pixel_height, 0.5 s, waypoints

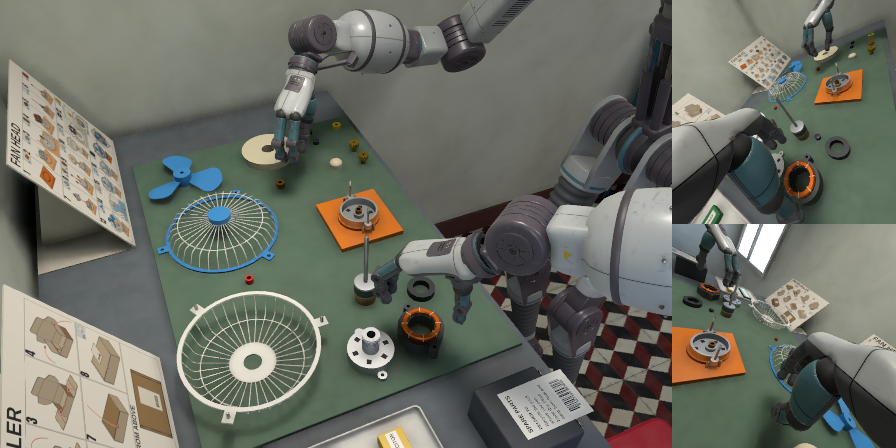R -104 740 1042, -7 98 -19, -39 -21 -90, 40, tips 21 28 153, 33 88 155, 9 88 155. L 129 735 605, -3 100 1, 91 4 -41, 100, tips 21 2 153, 34 -118 154, 9 -118 154. Base. Camera 844, -1 68 73, 100 2 0

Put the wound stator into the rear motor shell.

R295149104500500500501t500500500i500500500m500499500 L420326041500500500501t500500500i500500500m500500500 B500500500
